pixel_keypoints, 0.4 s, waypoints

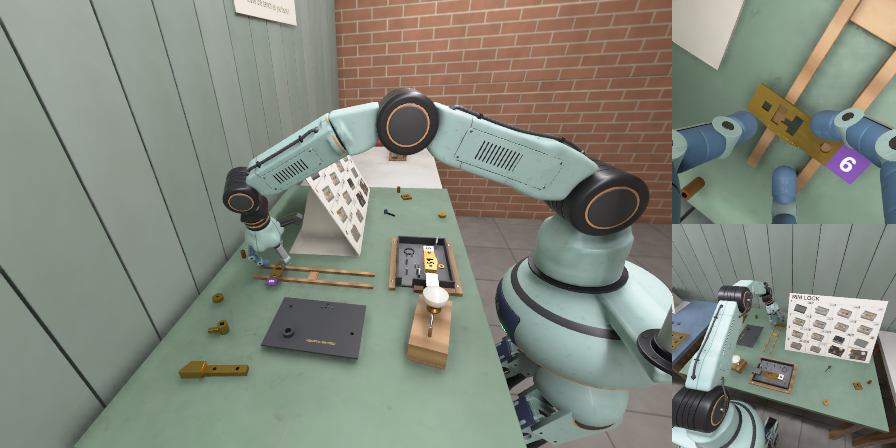R -162 91 814, 13 64 76, -17 77 -62, 41, tips 0 -29 147, 25 14 147, -24 14 147. Base. Camera 524, -6 -87 -49

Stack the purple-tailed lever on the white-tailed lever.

R427517513443545509437569515t500500500i500500500m500500500 B500500500
